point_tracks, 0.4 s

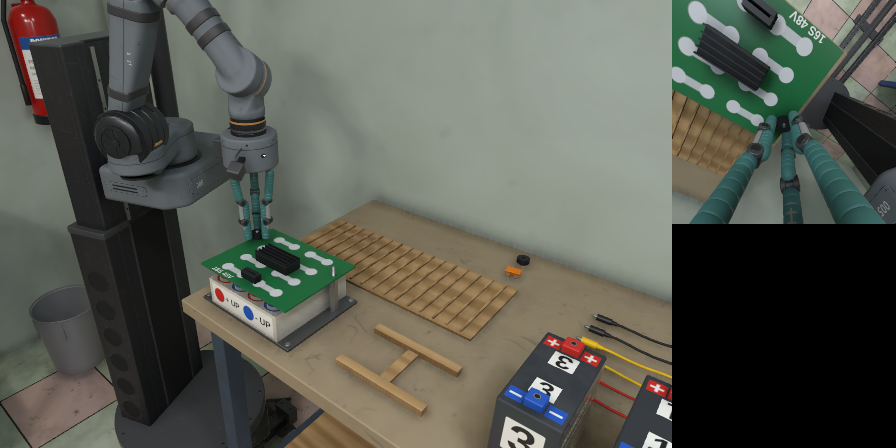R -154 12 993, 0 88 47, -82 27 -51, 24. Base. Camera 563, 0 -89 -46
0: (251.2, 171.9, 0.937)
1: (265.9, 226.0, 1.004)
2: (246.0, 232.2, 0.981)
base: (0.000, 0.000, 0.000)

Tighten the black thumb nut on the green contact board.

0: (251.4, 171.8, 0.938)
1: (264.8, 229.5, 0.991)
2: (248.0, 228.2, 0.996)
